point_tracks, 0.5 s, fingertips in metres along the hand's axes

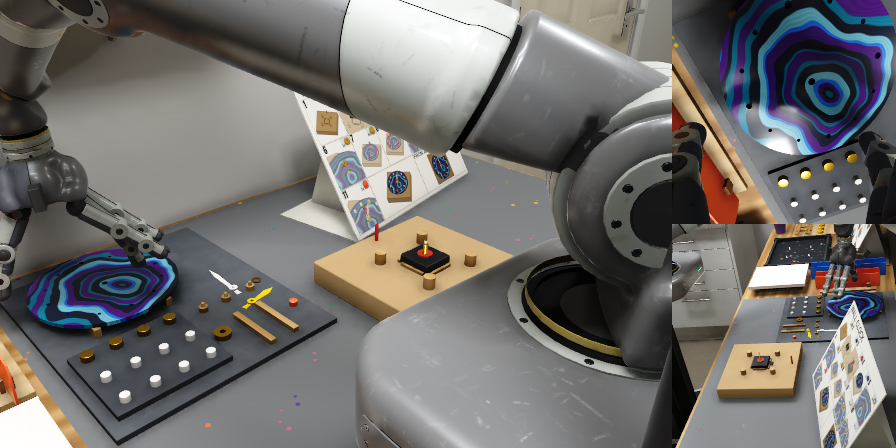R -372 65 871, 9 88 47, 94 -23 26, 152, tips 0 -93 176, 30 122 159, 0 90 178, -30 125 157. Base. Camera 529, -1 -90 -44
0: (43.2, 191.8, 0.814)
1: (3.5, 284.9, 0.848)
2: (132.3, 253.9, 0.893)
3 thumb: (0.000, -0.093, 0.176)
4 index: (0.030, 0.122, 0.159)
5 middle: (0.000, 0.090, 0.178)
6 ring: (-0.030, 0.125, 0.157)
base: (0.000, 0.000, 0.000)

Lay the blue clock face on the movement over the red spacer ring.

0: (40.9, 192.1, 0.814)
1: (1.1, 285.1, 0.848)
2: (130.1, 254.3, 0.893)
4 index: (0.030, 0.121, 0.160)
6 ring: (-0.030, 0.120, 0.161)
